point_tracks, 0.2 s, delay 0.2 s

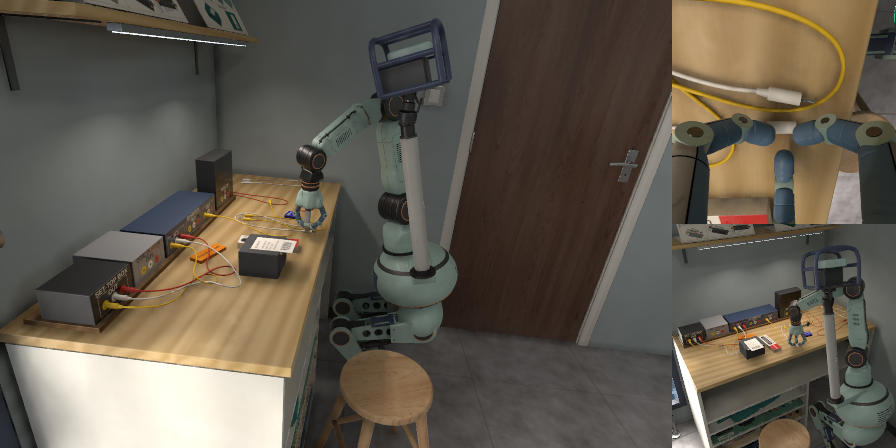R -94 15 1367, -7 89 45, 83 30 -47, 19, tips 0 -17 133, 15 9 133, -16 9 133. Base. Camera 569, 7 -92 -39
0: (308.9, 195.4, 1.313)
1: (303.2, 225.7, 1.377)
2: (312.2, 229.1, 1.358)
3: (0.000, -0.017, 0.133)
4: (0.015, 0.009, 0.133)
5: (-0.016, 0.009, 0.133)
base: (0.000, 0.000, 0.000)

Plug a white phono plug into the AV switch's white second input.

0: (308.8, 200.0, 1.327)
1: (304.3, 230.3, 1.387)
2: (310.5, 232.8, 1.375)
3: (0.000, -0.011, 0.133)
4: (0.008, 0.004, 0.133)
5: (-0.012, 0.007, 0.133)
